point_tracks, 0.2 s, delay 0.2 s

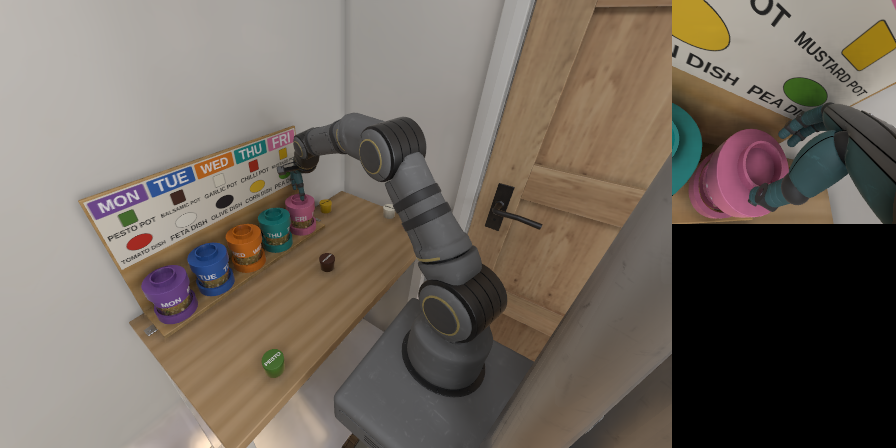R -114 -100 937, 1 82 58, -35 -54 76, 60, tips 13 3 104, 18 75 106, 3 75 105. Base. Camera 1486, -2 -82 -58
0: (294.8, 153.7, 0.868)
1: (301.6, 196.7, 0.906)
2: (294.9, 184.9, 0.968)
3: (0.013, 0.003, 0.104)
4: (0.018, 0.075, 0.106)
5: (0.003, 0.075, 0.105)
base: (0.000, 0.000, 0.000)

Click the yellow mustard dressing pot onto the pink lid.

0: (314.8, 154.0, 0.922)
1: (320.4, 194.6, 0.961)
2: (312.9, 183.3, 1.023)
3: (0.012, 0.002, 0.104)
4: (0.018, 0.077, 0.105)
5: (0.003, 0.076, 0.105)
